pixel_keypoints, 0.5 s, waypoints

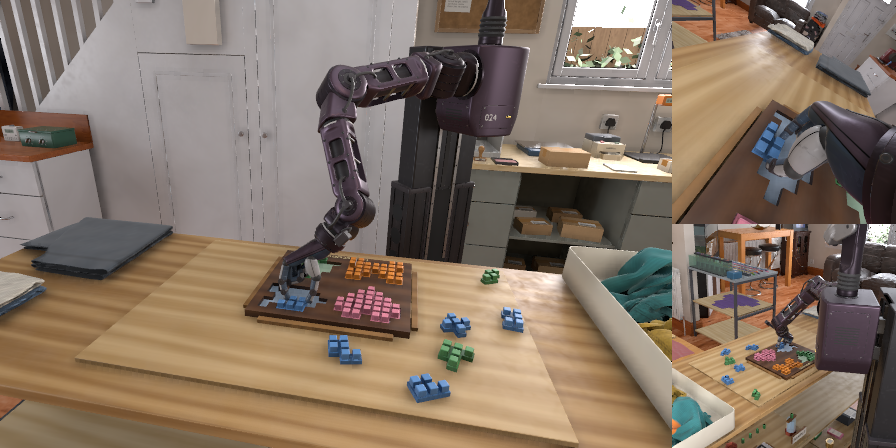R -75 139 762, -8 99 10, -98 -9 17, 20, tips 13 16 104, 13 59 105, 6 38 53, -8 36 47, -19 35 43. Base. Camera 444, 3 -93 -36

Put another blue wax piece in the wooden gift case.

R463495479477591481447587481t499488500i500516500m499499508r500497507l500499506 B500500500
